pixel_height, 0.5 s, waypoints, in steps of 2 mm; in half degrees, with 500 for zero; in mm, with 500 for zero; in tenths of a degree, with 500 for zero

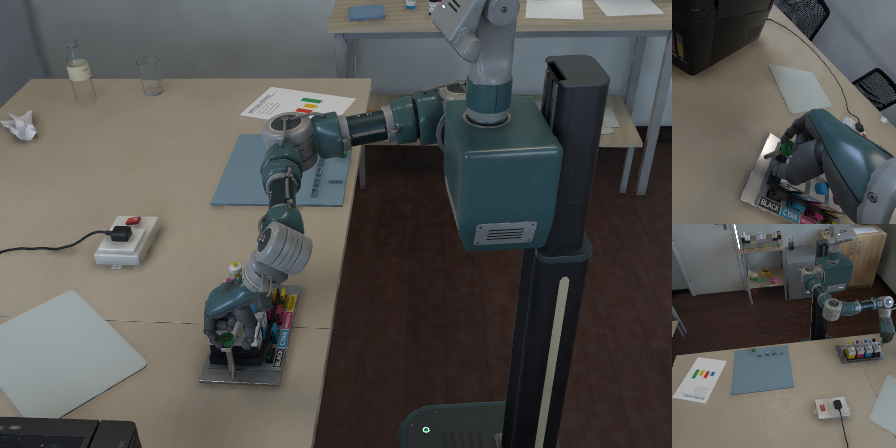R -225 910 961, -1 100 0, -99 -1 10, 18, tips 15 24 124, 16 71 125, 6 44 74, -10 40 66, -21 39 60. Base. Camera 1768, -3 57 82, 100 5 0

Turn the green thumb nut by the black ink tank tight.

R234327429501500500498t500501500i499494500m500499500r500500500l500501499 B500500499
